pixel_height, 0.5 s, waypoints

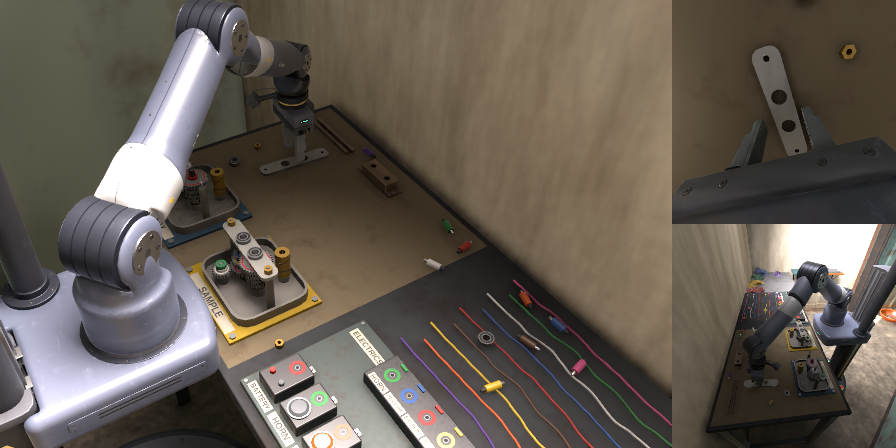R -84 898 1261, 0 100 1, -48 -1 88, 47. Base. Camera 939, 1 67 75, 100 -1 0

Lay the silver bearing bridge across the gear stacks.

R293157014 B500500500
